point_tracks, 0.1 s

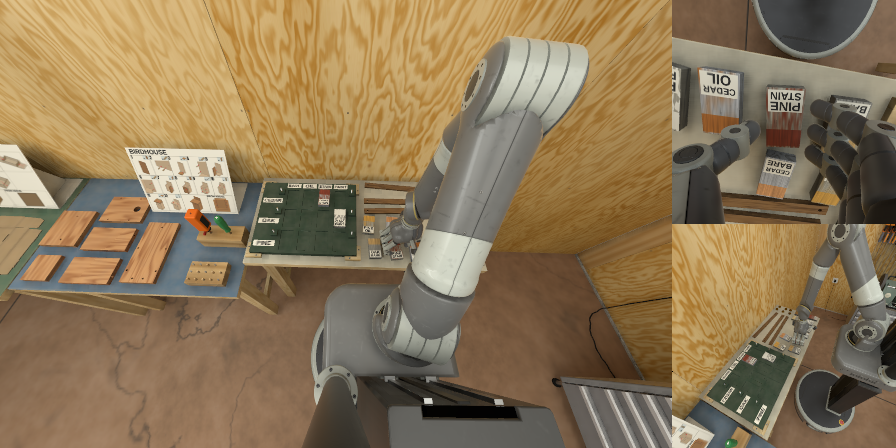R 248 83 901, 0 50 87, -100 8 -4, 54, tips 0 -40 176, 30 37 178, 0 38 178, -30 38 178. Base. Camera 879, 0 -50 -87
0: (404.8, 229.4, 0.797)
1: (405.8, 242.8, 0.903)
2: (387.7, 244.3, 0.900)
3: (0.000, -0.040, 0.176)
4: (0.030, 0.037, 0.178)
5: (0.000, 0.038, 0.178)
6: (-0.030, 0.038, 0.178)
base: (0.000, 0.000, 0.000)

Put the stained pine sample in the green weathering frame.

0: (403.6, 231.4, 0.810)
1: (404.7, 244.4, 0.916)
2: (387.0, 245.8, 0.913)
5: (0.000, 0.037, 0.178)
